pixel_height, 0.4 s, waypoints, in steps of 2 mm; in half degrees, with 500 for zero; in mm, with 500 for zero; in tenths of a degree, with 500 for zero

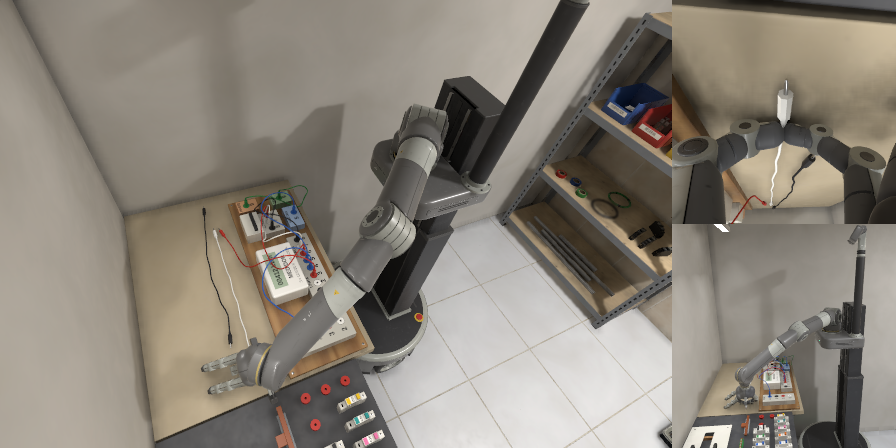R -119 1084 375, -23 91 35, -89 -6 -45, 0, tips 0 -12 159, 30 124 158, 0 8 162, -30 125 157. Base. Camera 1952, 8 76 64, 99 -11 0

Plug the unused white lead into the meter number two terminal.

R252360433500500500501t500509494i500491508m500484490r500491507 B500500500
